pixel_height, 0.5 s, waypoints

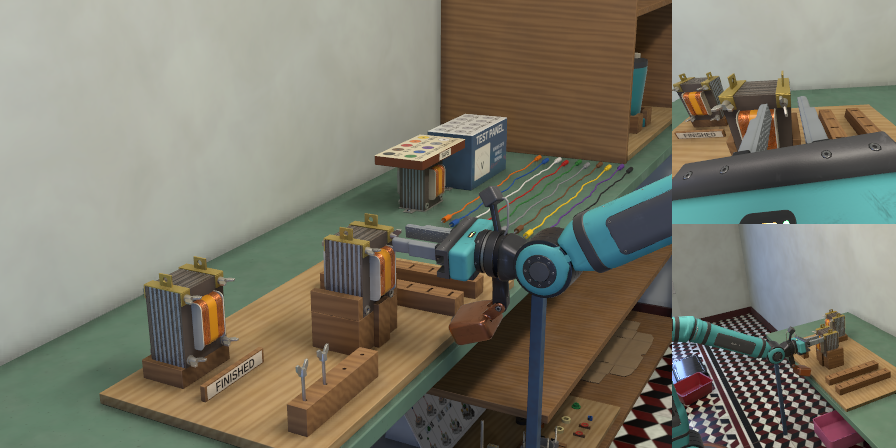R 95 471 1356, -86 0 51, 51 -17 85, 34. Base. Camera 653, -1 31 95, 100 3 0

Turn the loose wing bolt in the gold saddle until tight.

R407237183594501444500 B500500500
